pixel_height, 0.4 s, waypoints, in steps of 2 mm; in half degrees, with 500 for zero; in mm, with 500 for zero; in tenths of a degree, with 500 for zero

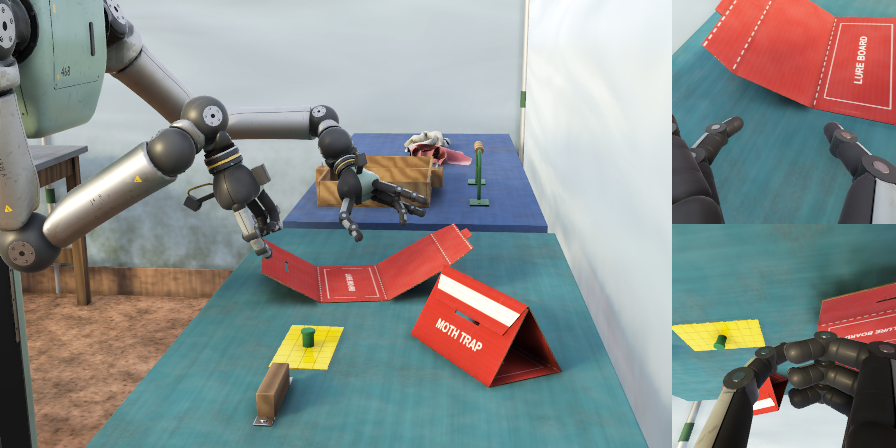R -123 383 1382, 39 92 -4, 14 -1 99, 0, tips 0 0 145, 23 11 108, 0 11 109, -23 11 108. L 83 433 1725, 38 62 -68, -92 24 -30, 82, tips 0 51 145, 23 -103 129, 0 -49 147, -23 -103 129. Base. Camera 1319, 0 24 97, 100 2 0

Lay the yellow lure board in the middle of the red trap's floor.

R271246471499500500500i500500500m500500500r500500500 L379225443500500500499t500500500i500500500m500500500r500500500 B500500500
